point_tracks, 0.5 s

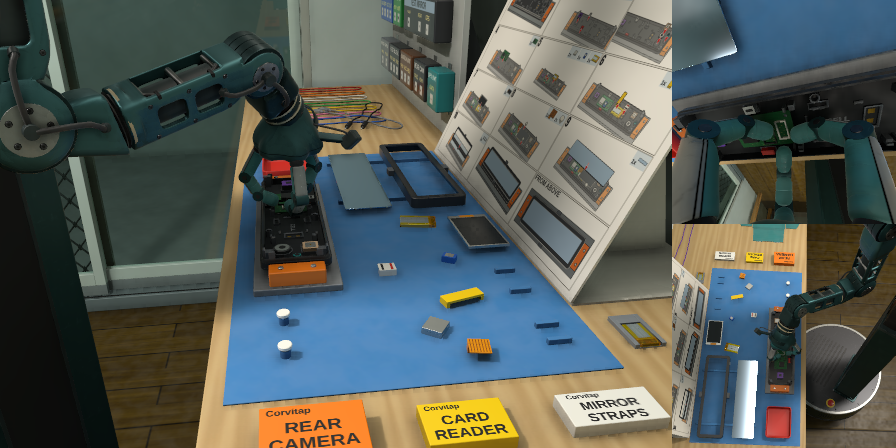R -75 -27 886, -6 85 52, -60 39 -70, 23, tips 0 -22 137, 15 9 135, -18 10 136. Base. Camera 370, -2 -91 -41
0: (286.6, 131.9, 0.823)
1: (294.8, 200.3, 0.901)
2: (275.9, 210.8, 0.871)
3: (0.000, -0.022, 0.137)
4: (0.015, 0.009, 0.135)
5: (-0.018, 0.010, 0.136)
base: (0.000, 0.000, 0.000)

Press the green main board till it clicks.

0: (286.3, 128.6, 0.821)
1: (295.7, 196.8, 0.901)
2: (274.3, 208.6, 0.867)
3: (0.000, -0.024, 0.136)
4: (0.019, 0.011, 0.136)
5: (-0.020, 0.012, 0.136)
